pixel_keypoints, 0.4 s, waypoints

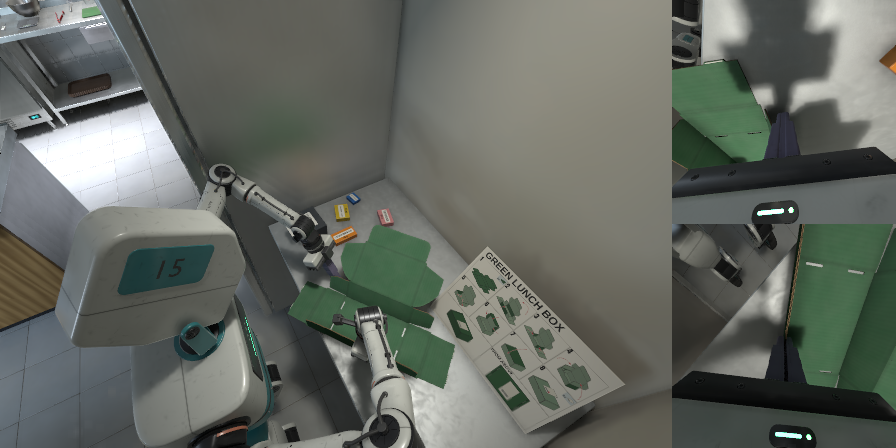R 97 385 981, 6 59 80, 45 -74 51, 2. L 5 199 1171, 43 73 53, 45 -69 57, 0. Base. Camera 1066, -4 -62 -78

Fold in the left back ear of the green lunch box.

R531669511529691512531685508 L478583443499599461494611461 B500500500
